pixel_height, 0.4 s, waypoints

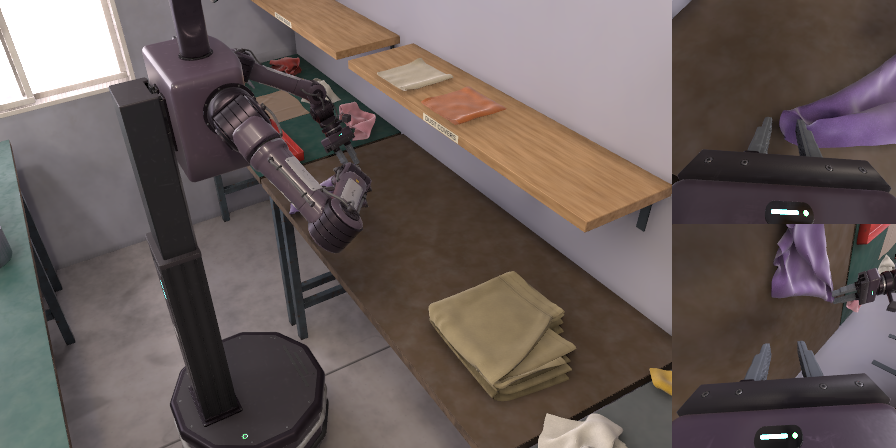R 0 1052 1554, 16 72 68, -18 -65 74, 38. L -23 1156 1910, 44 80 -41, -67 -1 -74, 34. Base. Camera 1176, -4 59 80, 100 7 0

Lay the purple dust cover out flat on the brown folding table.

R359195124 L350159033 B500500500
